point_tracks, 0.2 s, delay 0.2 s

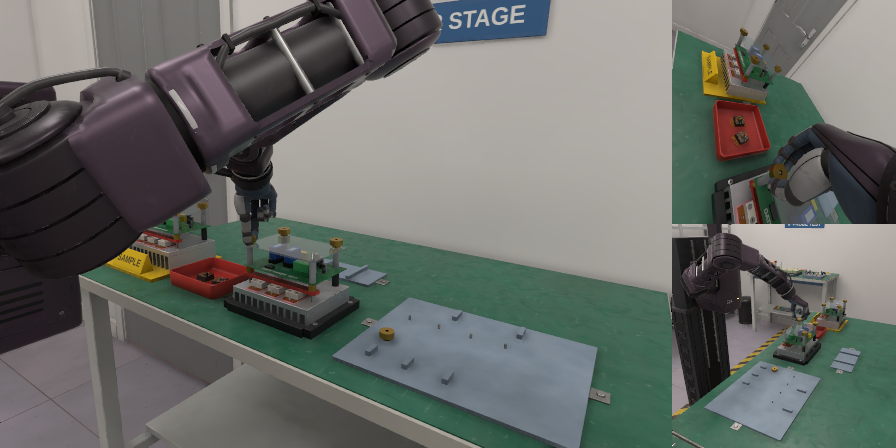R -148 21 736, -2 97 24, -8 -24 97, 14, tips 13 26 104, 20 53 105, 5 53 105, -8 34 53, -18 33 49. Base. Camera 324, 2 -97 -24
0: (245.9, 164.4, 0.707)
1: (246.9, 238.0, 0.720)
2: (249.2, 232.5, 0.753)
3: (0.013, 0.026, 0.104)
4: (0.020, 0.053, 0.105)
5: (0.005, 0.053, 0.105)
6: (-0.008, 0.034, 0.053)
7: (-0.018, 0.033, 0.049)
base: (0.000, 0.000, 0.000)

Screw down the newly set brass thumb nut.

0: (246.2, 164.0, 0.707)
1: (247.0, 236.5, 0.726)
2: (249.5, 233.2, 0.746)
3: (0.013, 0.038, 0.100)
4: (0.018, 0.045, 0.103)
5: (0.005, 0.045, 0.102)
6: (-0.008, 0.034, 0.050)
7: (-0.017, 0.033, 0.045)
